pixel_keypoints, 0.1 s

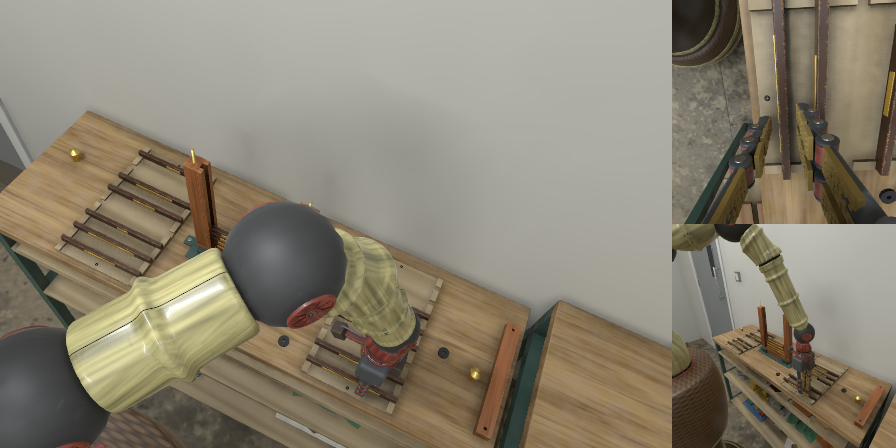R 57 311 1084, -12 54 83, 42 -73 54, 27. Base. Camera 1103, 12 -55 -83

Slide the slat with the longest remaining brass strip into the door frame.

R538705506525741513528727499 B500500500
